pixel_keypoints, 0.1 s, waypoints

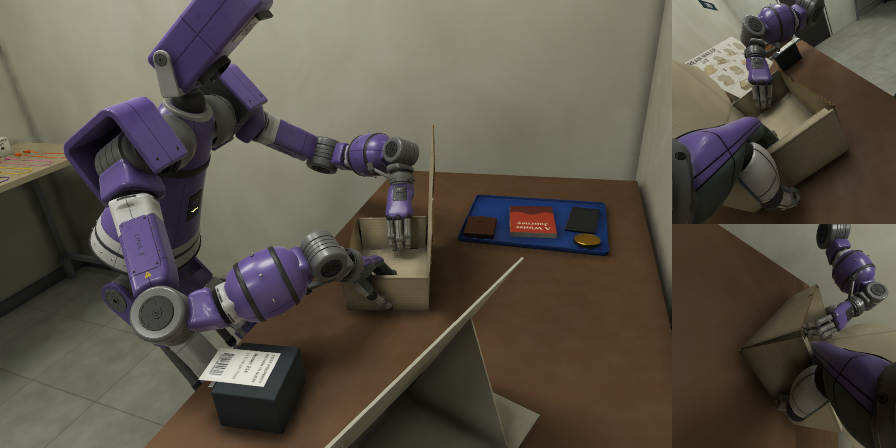R 108 161 1003, 62 75 24, 20 -44 87, 4, tips 15 39 123, 20 58 124, 4 59 123, -12 60 121. L 153 41 1215, 12 89 43, 18 -45 88, 43, tips 15 -17 124, 21 -75 125, 4 -75 125, -12 -76 121. Base. Camera 611, -11 -90 -43

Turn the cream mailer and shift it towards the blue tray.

R516559503550625506552618500t504522490i500489496m500497499r500500500 L558457501560514503559533497t500501499i499500500m500500500r500499500
